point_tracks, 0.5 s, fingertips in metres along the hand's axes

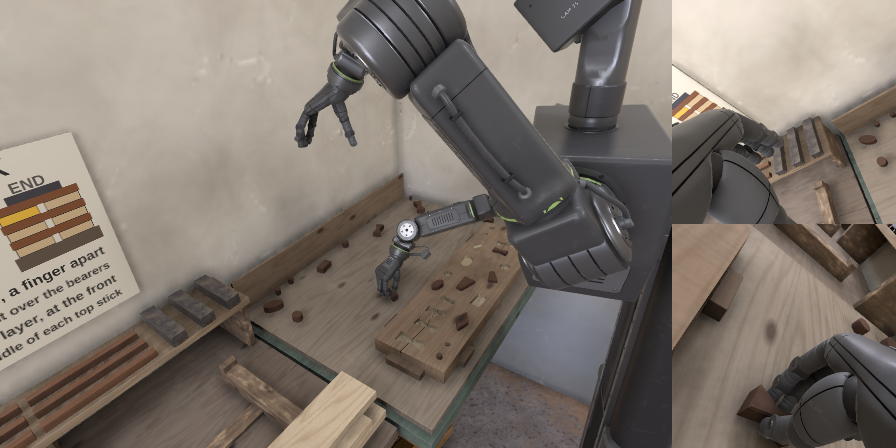R 169 212 1251, 12 88 47, -84 34 -43, 9, tips 13 29 105, 20 50 106, 6 50 106, -8 34 56, -18 33 51. L -13 -162 783, 12 87 47, 90 11 -42, 81, tips 13 10 103, 18 -89 104, 3 -90 105, -11 -90 102, -24 -88 86. Base. Camera 837, -11 -87 -47
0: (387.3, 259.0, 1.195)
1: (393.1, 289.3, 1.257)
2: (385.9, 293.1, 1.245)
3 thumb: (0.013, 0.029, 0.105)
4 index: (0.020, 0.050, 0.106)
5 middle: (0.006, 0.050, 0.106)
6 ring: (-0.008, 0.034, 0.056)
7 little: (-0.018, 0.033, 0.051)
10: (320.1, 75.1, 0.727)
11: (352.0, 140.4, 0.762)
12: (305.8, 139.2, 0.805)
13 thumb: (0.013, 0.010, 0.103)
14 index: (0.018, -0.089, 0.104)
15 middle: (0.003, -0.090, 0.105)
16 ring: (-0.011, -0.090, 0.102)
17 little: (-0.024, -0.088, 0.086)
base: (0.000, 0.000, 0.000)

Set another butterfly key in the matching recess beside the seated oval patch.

0: (389.5, 251.8, 1.178)
1: (394.2, 283.5, 1.239)
2: (389.2, 286.2, 1.230)
3 thumb: (0.015, 0.046, 0.099)
4 index: (0.019, 0.042, 0.102)
5 middle: (0.005, 0.043, 0.102)
6 ring: (-0.008, 0.034, 0.053)
7 little: (-0.017, 0.033, 0.048)
10: (320.0, 75.2, 0.727)
11: (352.0, 140.4, 0.762)
12: (305.7, 139.3, 0.805)
